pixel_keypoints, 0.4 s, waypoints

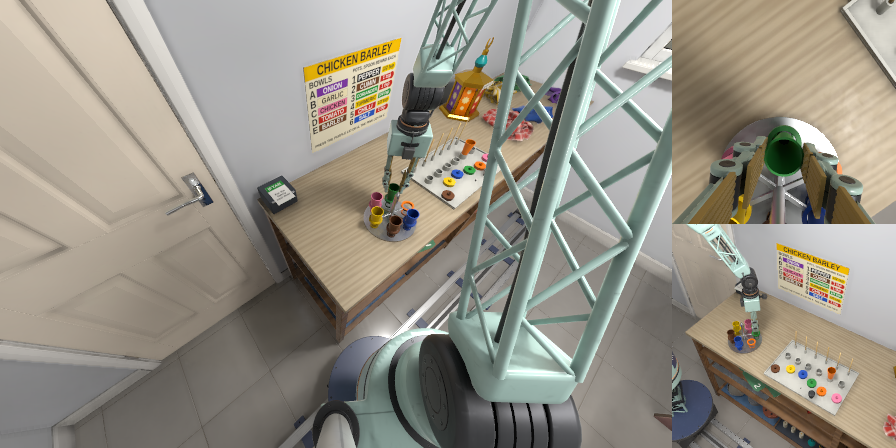R 224 -146 859, 0 59 81, 99 9 -7, 43. Base. Camera 735, 0 -58 -82

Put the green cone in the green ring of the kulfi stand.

R563410516550446514563447515 B500500500
